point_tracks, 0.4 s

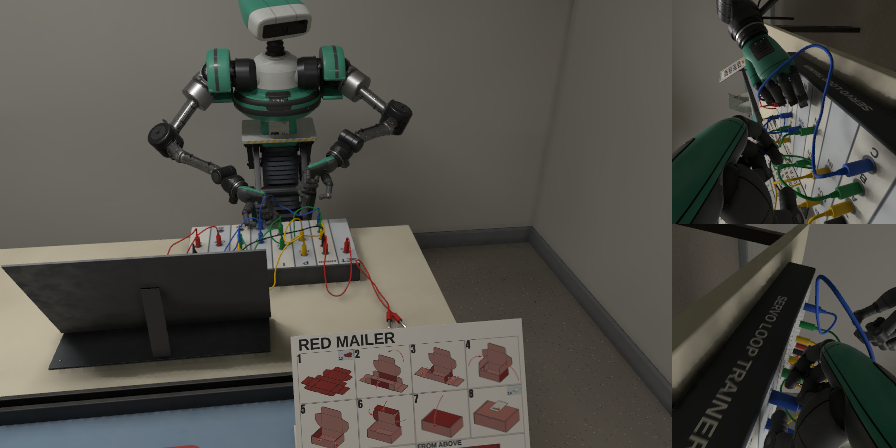R -227 7 1766, 12 83 -54, 99 -7 11, 13, tips 18 27 107, 17 68 108, 7 43 73, -10 41 62, -21 39 58. L -65 -70 1745, -4 94 -35, 100 3 -3, 14, tips 17 -27 106, 17 -68 107, 7 -43 74, -10 -41 66, -21 -39 60. Base. Camera 924, 0 -88 -48
0: (257.9, 193.4, 1.830)
1: (254.4, 225.8, 1.764)
2: (265.5, 225.0, 1.767)
3: (0.018, 0.027, 0.107)
4: (0.017, 0.068, 0.108)
5: (0.007, 0.043, 0.073)
6: (-0.010, 0.041, 0.062)
7: (-0.021, 0.039, 0.058)
10: (315.1, 163.3, 1.787)
11: (318.7, 199.6, 1.744)
12: (307.5, 199.3, 1.745)
13: (0.017, -0.027, 0.106)
14: (0.017, -0.068, 0.107)
15: (0.007, -0.043, 0.074)
16: (-0.010, -0.041, 0.066)
17: (-0.021, -0.039, 0.060)
base: (0.000, 0.000, 0.000)

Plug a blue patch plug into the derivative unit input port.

0: (257.8, 192.9, 1.832)
1: (254.1, 225.3, 1.766)
2: (265.4, 224.5, 1.769)
3: (0.018, 0.026, 0.106)
4: (0.018, 0.068, 0.108)
5: (0.006, 0.043, 0.075)
6: (-0.010, 0.041, 0.065)
7: (-0.021, 0.039, 0.059)
10: (315.1, 163.2, 1.787)
11: (318.9, 199.5, 1.745)
12: (307.4, 199.2, 1.746)
13: (0.017, -0.026, 0.106)
14: (0.017, -0.067, 0.108)
15: (0.006, -0.043, 0.075)
17: (-0.021, -0.039, 0.059)
